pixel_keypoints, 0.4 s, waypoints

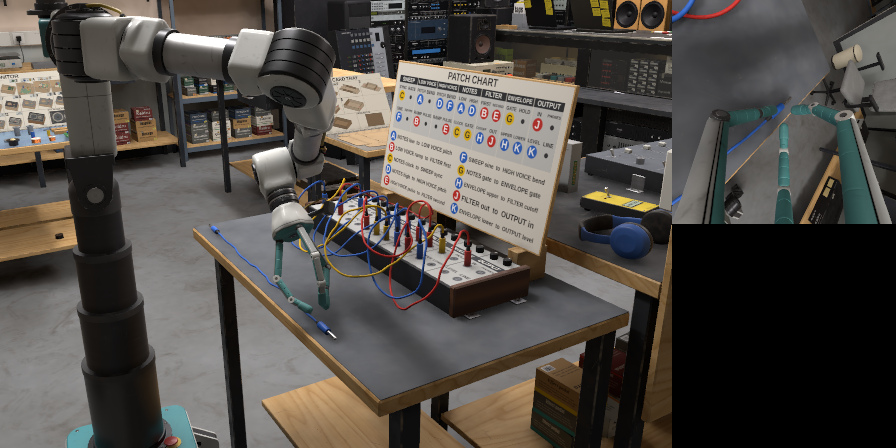R -33 149 1246, 33 89 -33, -61 -6 -79, 25, tips 0 -19 200, 16 9 199, -16 9 199. Base. Camera 607, -2 -94 -34

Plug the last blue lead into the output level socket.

R465561500491647499479650502t500500500i500500500m500500500
